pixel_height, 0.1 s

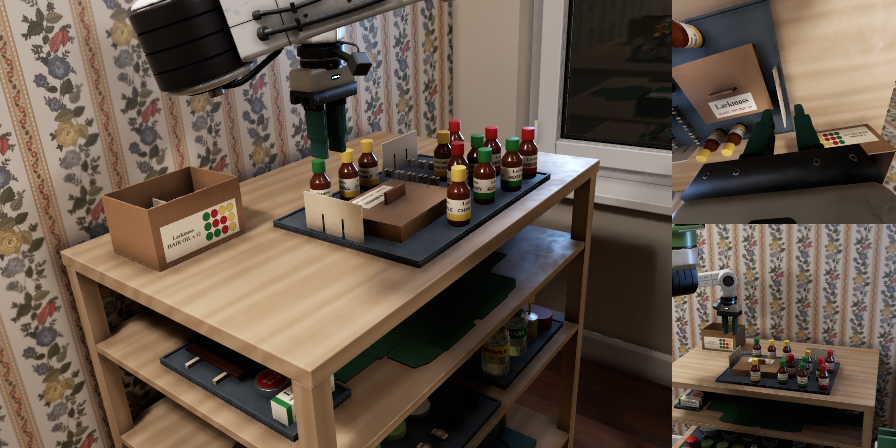R -31 249 916, -1 100 1, -67 0 -74, 30. Base. Camera 412, -3 38 92, 100 8 0

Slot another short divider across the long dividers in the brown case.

R340154150500500499500 B500500500
